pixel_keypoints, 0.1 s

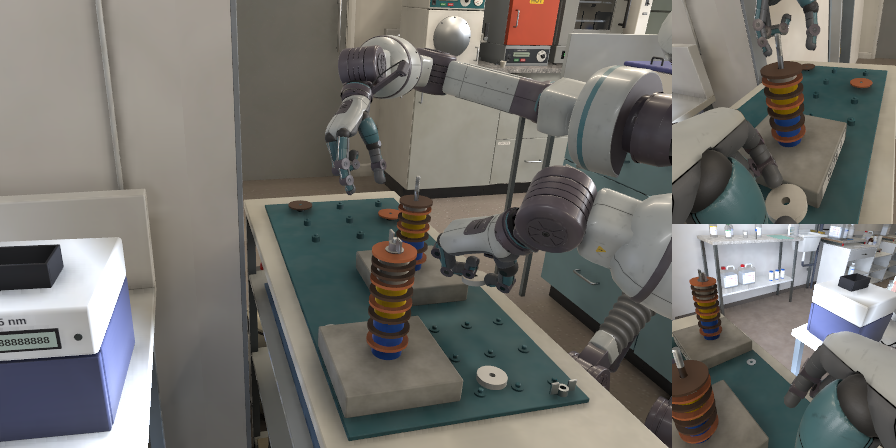R 54 -86 1075, 29 95 9, -68 27 -68, 44, tips 22 14 153, 22 102 155, 9 54 93. L 224 91 906, 17 70 69, 84 27 -48, 19, tips 24 -30 133, 25 -84 135, 8 -55 84. Camera 506, 3 -92 -39

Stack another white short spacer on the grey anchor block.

R496346545524426546501437545t501499500i500500500m500500500 L631472493637554500616546493t500499499i500502499m500500499
